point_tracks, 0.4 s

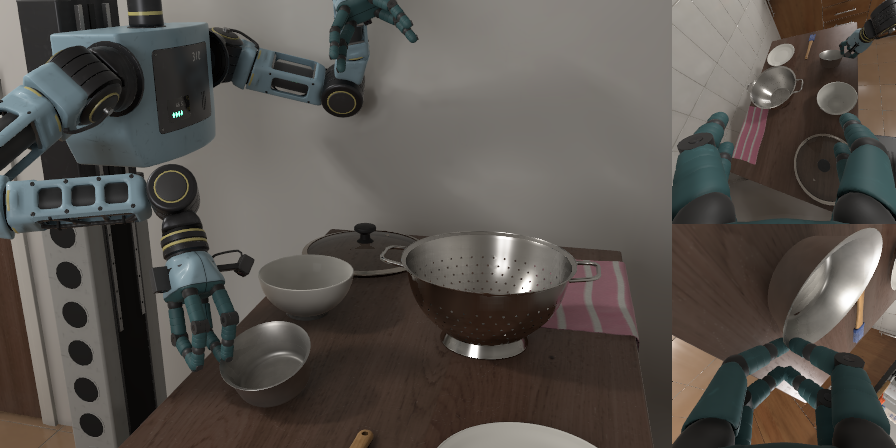R -160 168 918, 25 94 -23, 52 -33 -78, 0, tips 19 0 128, 19 13 128, -19 5 130, -19 -5 130. L 63 -306 1235, 21 84 -50, -92 34 19, 112, tips 19 66 131, 19 -66 131, -19 -66 131, -19 66 131. Camera 496, -2 -95 -31
0: (188.4, 265.4, 0.945)
1: (204.9, 357.5, 0.925)
2: (211.1, 354.6, 0.910)
3: (0.019, 0.000, 0.128)
4: (0.019, 0.013, 0.128)
5: (-0.019, 0.005, 0.130)
6: (-0.019, -0.005, 0.130)
10: (356.2, -5.3, 1.295)
11: (336.2, 58.1, 1.248)
12: (408.2, 28.0, 1.223)
13: (0.019, 0.066, 0.131)
14: (0.019, -0.066, 0.131)
15: (-0.019, -0.066, 0.131)
16: (-0.019, 0.066, 0.131)

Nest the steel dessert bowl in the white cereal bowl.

0: (211.5, 264.9, 0.981)
1: (211.6, 353.3, 0.935)
2: (219.6, 348.7, 0.922)
3: (0.019, 0.024, 0.109)
4: (0.019, -0.024, 0.102)
5: (-0.019, -0.035, 0.094)
6: (-0.019, 0.035, 0.094)
10: (356.5, -5.1, 1.295)
11: (336.4, 58.2, 1.248)
12: (408.5, 28.1, 1.223)
